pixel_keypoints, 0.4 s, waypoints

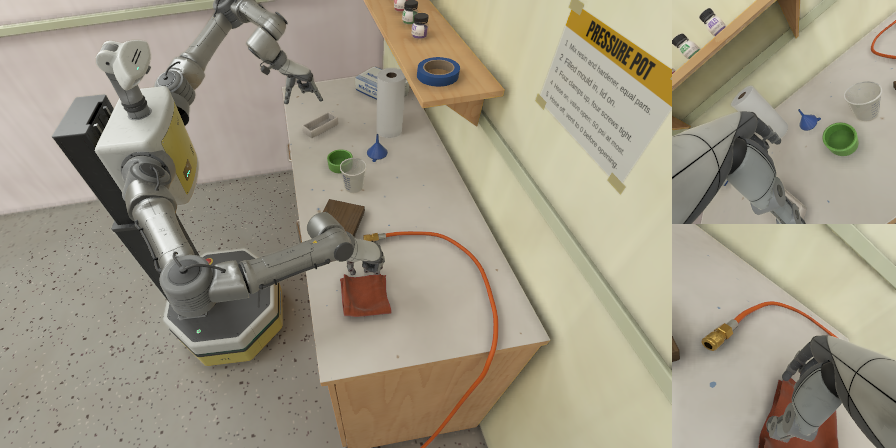R 86 130 1132, 3 65 76, 100 -8 3, 36, tips 13 14 134, 16 85 135, 7 47 80, -11 44 71. L -115 -442 1396, 7 65 76, -99 12 -1, 74, tips 9 10 133, 16 -112 134, 7 -47 80, -11 -43 71. Camera 984, -7 -65 -76

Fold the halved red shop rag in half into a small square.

R530528502520568502537565502t500500500i500499500m500500500r500500500 L462266500455316500479312500t500499500i500501500m500500499r500500500
